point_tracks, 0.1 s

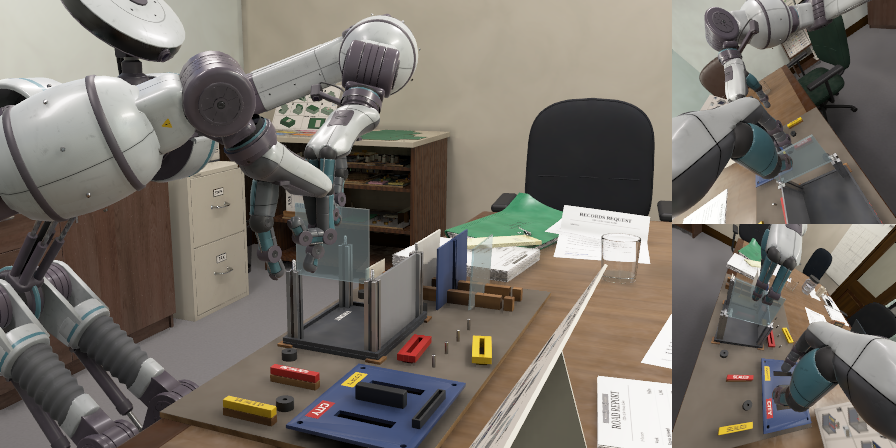R -55 49 996, 0 98 21, 81 -13 57, 17, tips 22 32 153, 23 84 155, 9 54 92. L -8 -18 1184, 0 99 17, 40 -16 90, 1, tips 21 -46 153, 34 -66 155, 9 -68 154. Base. Camera 1223, -1 -98 -21
0: (291.9, 169.4, 0.970)
1: (281.4, 262.5, 0.985)
2: (305.0, 258.1, 1.006)
3: (0.022, 0.032, 0.153)
4: (0.023, 0.084, 0.155)
5: (0.009, 0.054, 0.092)
10: (329.3, 133.7, 1.164)
11: (332.4, 210.2, 1.194)
12: (327.0, 212.1, 1.175)
13: (0.021, -0.046, 0.153)
14: (0.034, -0.066, 0.155)
15: (0.009, -0.068, 0.154)
base: (0.000, 0.000, 0.000)

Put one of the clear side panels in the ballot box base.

0: (291.8, 169.3, 0.970)
1: (281.2, 262.3, 0.985)
2: (304.9, 257.9, 1.007)
10: (328.8, 139.5, 1.168)
11: (331.8, 215.6, 1.197)
12: (326.6, 217.5, 1.179)
13: (0.022, -0.051, 0.152)
14: (0.033, -0.063, 0.154)
15: (0.009, -0.066, 0.153)
